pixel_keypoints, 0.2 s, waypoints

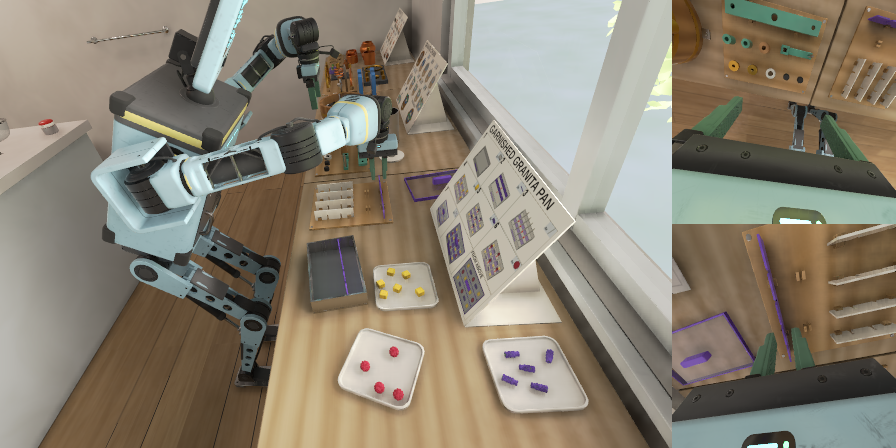R 132 -151 1111, 12 78 61, -99 8 8, 22. L -68 -426 1236, 14 78 61, -4 61 -79, 110. Base. Camera 659, -13 -79 -60

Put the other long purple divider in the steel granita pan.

R541373506549424506536426506 L473258500 B500500500
